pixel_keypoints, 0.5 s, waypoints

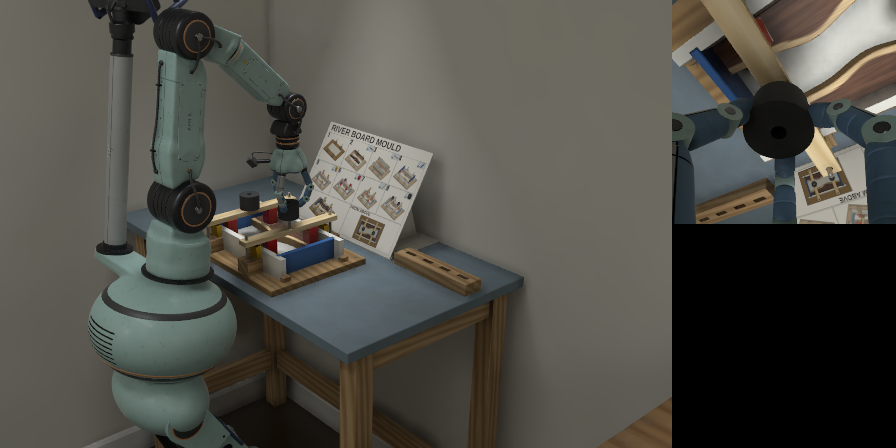R -119 -54 2169, 0 93 38, 34 -36 87, 43, tips 0 -34 146, 23 14 145, -23 14 145. Base. Camera 931, 0 -93 -37

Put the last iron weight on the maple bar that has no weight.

R452401503450473505457464499t500533485i478474482m520474484 B500500500
